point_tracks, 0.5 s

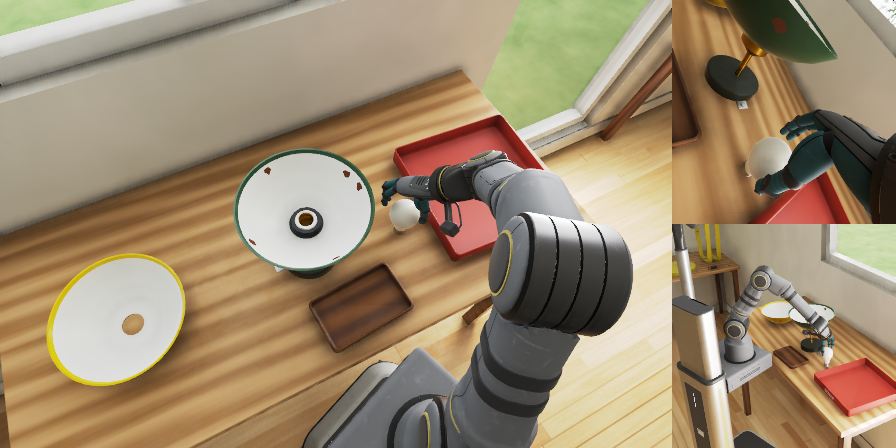R 134 -29 812, -1 47 88, -82 -51 25, 67, tips 13 -1 104, 20 79 106, 6 79 105. Base. Camera 797, 1 -47 -88
0: (414.7, 173.4, 0.706)
1: (422.9, 219.5, 0.801)
2: (384.5, 197.5, 0.823)
3: (0.013, -0.001, 0.104)
4: (0.020, 0.079, 0.106)
5: (0.006, 0.079, 0.105)
base: (0.000, 0.000, 0.000)

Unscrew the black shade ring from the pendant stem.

0: (402.8, 138.5, 0.612)
1: (403.6, 203.5, 0.700)
2: (381.2, 164.5, 0.737)
3: (0.013, 0.000, 0.104)
